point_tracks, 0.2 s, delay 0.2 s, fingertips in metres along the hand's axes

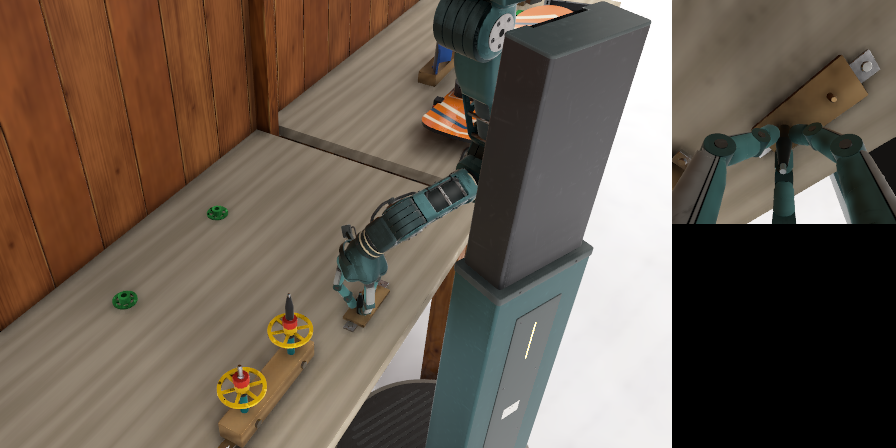R 49 161 1414, -2 77 64, 98 14 -14, 12, tips 0 -14 153, 12 7 153, -13 8 153. Base. Camera 1855, 1 -77 -63
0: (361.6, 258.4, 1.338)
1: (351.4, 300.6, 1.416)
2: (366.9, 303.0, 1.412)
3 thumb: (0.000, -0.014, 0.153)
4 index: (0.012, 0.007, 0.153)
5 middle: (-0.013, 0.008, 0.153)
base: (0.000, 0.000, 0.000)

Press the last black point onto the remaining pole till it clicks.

0: (361.8, 258.1, 1.337)
1: (350.2, 300.1, 1.416)
2: (368.6, 302.9, 1.411)
3 thumb: (0.000, 0.009, 0.139)
4 index: (-0.019, -0.011, 0.130)
5 middle: (0.018, -0.010, 0.130)
base: (0.000, 0.000, 0.001)
